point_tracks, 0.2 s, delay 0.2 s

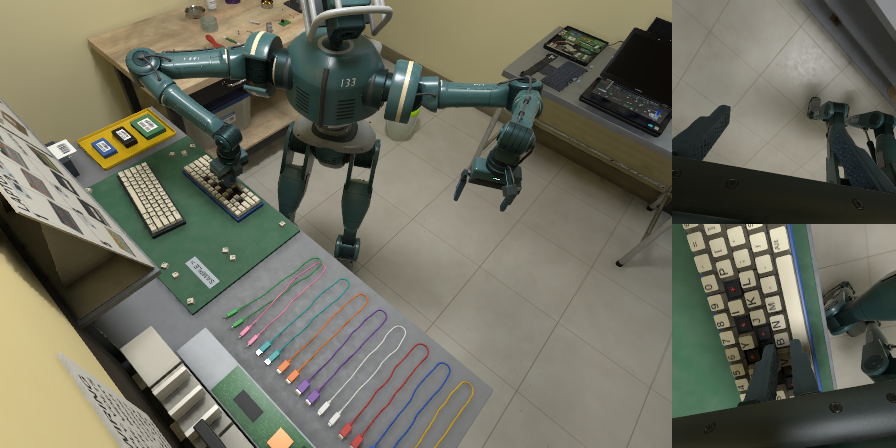R -343 -139 1287, -20 48 85, 68 -56 48, 15. L 374 -61 1031, -8 60 80, -97 -23 8, 110. Base. Camera 1825, 8 -60 -80
0: (228.1, 156.8, 1.185)
1: (224.7, 182.7, 1.278)
2: (233.3, 177.3, 1.295)
10: (497.7, 166.7, 0.935)
11: (454.2, 193.9, 1.036)
12: (504.3, 205.4, 1.025)
base: (0.000, 0.000, 0.000)

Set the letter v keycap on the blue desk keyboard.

0: (228.5, 157.1, 1.187)
1: (222.9, 184.4, 1.276)
2: (235.3, 176.7, 1.301)
10: (497.8, 166.7, 0.935)
11: (454.3, 193.9, 1.036)
12: (504.4, 205.4, 1.025)
